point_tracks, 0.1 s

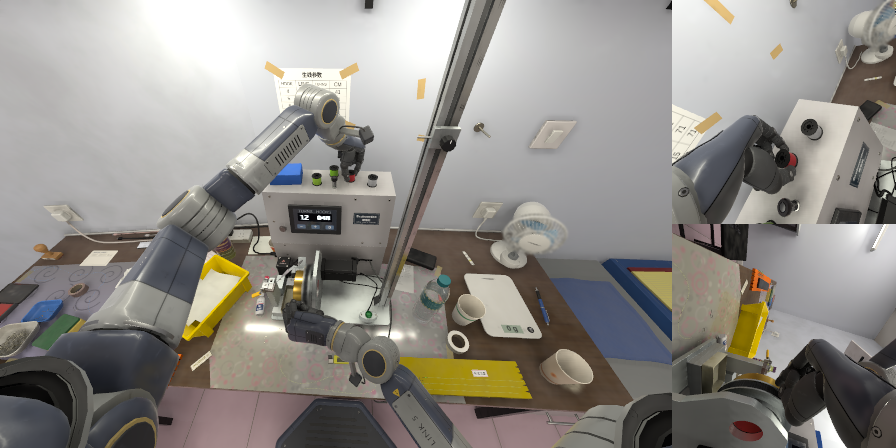R -98 205 567, -35 -37 86, -94 14 -32, 0, tips 21 44 80, 18 48 125, 6 43 75, -10 40 66, -22 39 59. L 44 -140 638, -1 70 72, -62 56 -55, 10, tips 14 -29 124, 17 -64 125, 6 -43 69, -10 -40 61, -21 -39 55. Base. Head 3 46. Camera 1505, 0 -70 -72
0: (308.2, 343.4, 0.463)
1: (300.2, 303.1, 0.570)
2: (292.3, 305.1, 0.563)
3: (0.021, 0.044, 0.080)
4: (0.018, 0.048, 0.125)
5: (0.006, 0.043, 0.075)
6: (-0.010, 0.040, 0.066)
7: (-0.022, 0.039, 0.059)
10: (353.0, 132.1, 0.552)
11: (347.2, 176.0, 0.630)
12: (353.3, 171.4, 0.646)
13: (0.014, -0.029, 0.124)
14: (0.017, -0.064, 0.125)
15: (0.006, -0.043, 0.069)
16: (-0.010, -0.040, 0.061)
17: (-0.021, -0.039, 0.055)
base: (0.000, 0.000, 0.000)
head: (0.050, 0.799)

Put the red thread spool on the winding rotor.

0: (308.1, 343.3, 0.463)
1: (300.1, 303.1, 0.570)
2: (292.3, 305.1, 0.563)
4: (0.017, 0.048, 0.124)
6: (-0.010, 0.040, 0.067)
10: (353.1, 131.5, 0.551)
11: (348.3, 174.8, 0.632)
12: (352.4, 171.7, 0.643)
13: (0.018, -0.043, 0.120)
14: (0.018, -0.049, 0.120)
15: (0.006, -0.043, 0.066)
16: (-0.010, -0.040, 0.059)
17: (-0.021, -0.039, 0.053)
head: (0.052, 0.799)
